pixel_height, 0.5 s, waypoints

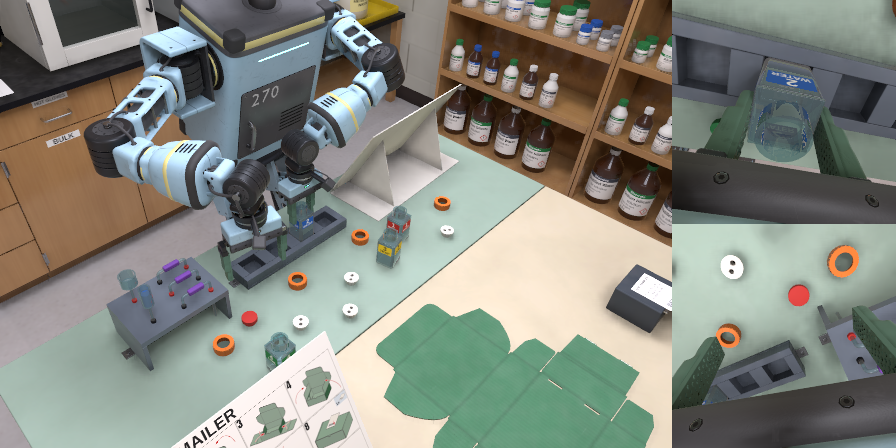R -154 830 833, 1 100 0, -86 1 -51, 110. L -76 945 1135, -1 100 0, -71 -1 -70, 49. Base. Camera 1044, 1 65 76, 100 -2 0

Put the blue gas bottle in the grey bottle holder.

R255263214500500500500 L301220077500500500490 B500500500
